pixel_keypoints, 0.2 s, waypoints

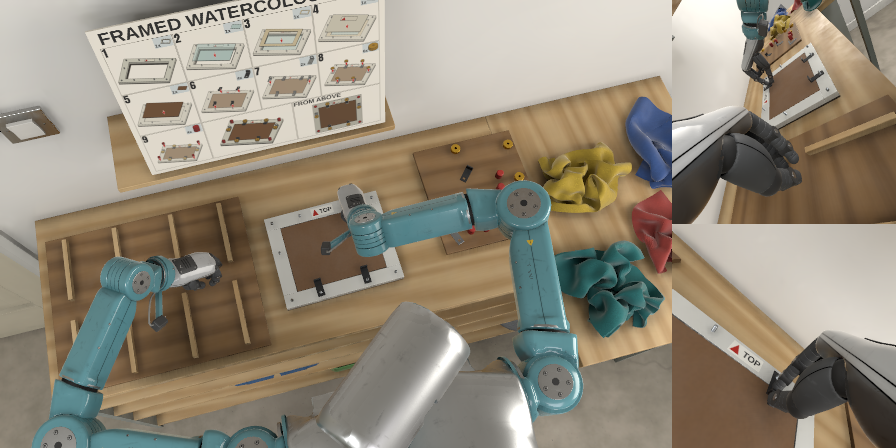R 27 -24 1403, -1 28 96, -18 -95 27, 0, tips 15 39 124, 17 56 126, 6 45 63. L -267 118 1294, 0 35 93, -81 54 -21, 6, tips 15 -37 125, 24 -57 125, 6 -57 126. Base. Camera 2159, 0 -36 -93

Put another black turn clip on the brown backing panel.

R513457500512491499510474501t500496500i499504500m500500501 L357558500365588500374580499t500500500i500500500m500500500
